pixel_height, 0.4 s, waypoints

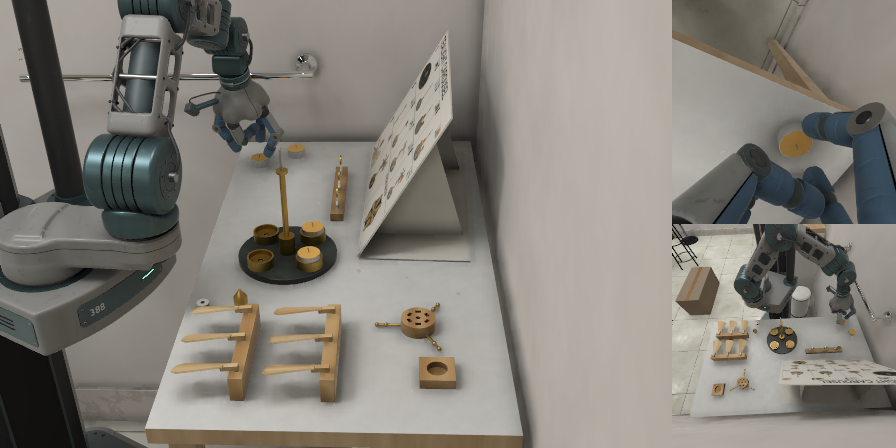R -195 751 1560, 9 97 22, 36 -24 90, 0, tips 0 28 121, 35 0 157, 0 39 158, -35 0 157. Base. Camera 803, -2 52 86, 100 3 0

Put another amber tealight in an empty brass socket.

R255152033501499500500t500501499i501500500m500501500r500500500 B500500500
